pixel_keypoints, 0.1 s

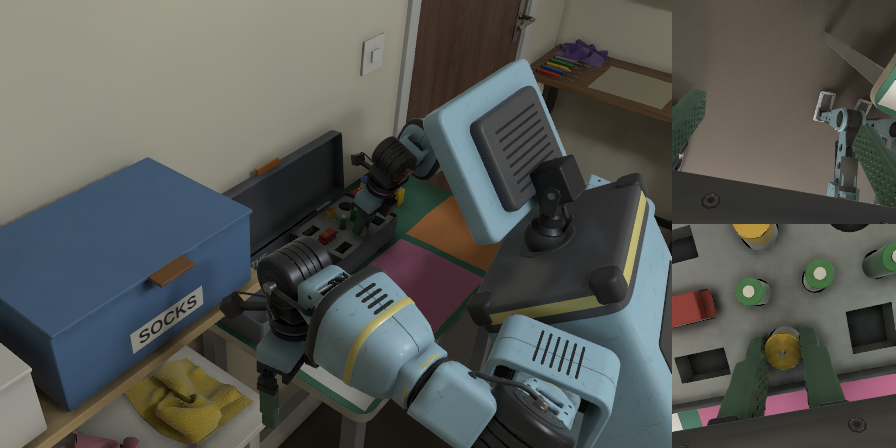R 58 4 1524, -29 66 69, 60 -44 67, 24. L -60 226 935, -6 81 59, 44 -51 74, 110. Base. Camera 966, 6 -81 -59

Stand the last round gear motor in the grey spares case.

R542446500517510497532493503 L457649500 B500500500
